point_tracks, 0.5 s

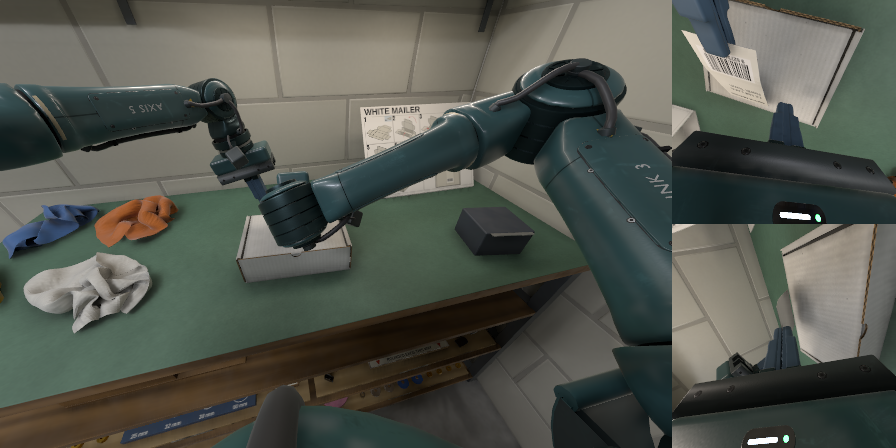R -77 -36 454, -15 -12 98, 9 99 13, 0. L -160 -51 508, 24 75 62, -96 29 2, 0. Base. Camera 1245, 0 -79 -61
0: (295.4, 208.6, 0.336)
1: (296.5, 200.3, 0.452)
2: (297.6, 210.1, 0.455)
10: (237.5, 150.4, 0.434)
11: (260.3, 201.9, 0.508)
12: (268.7, 199.3, 0.508)
base: (0.000, 0.000, 0.000)

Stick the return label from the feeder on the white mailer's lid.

0: (298.7, 235.3, 0.347)
1: (298.8, 220.4, 0.463)
2: (299.9, 229.9, 0.466)
10: (268.3, 157.9, 0.452)
11: (285.9, 206.5, 0.527)
12: (294.0, 204.0, 0.526)
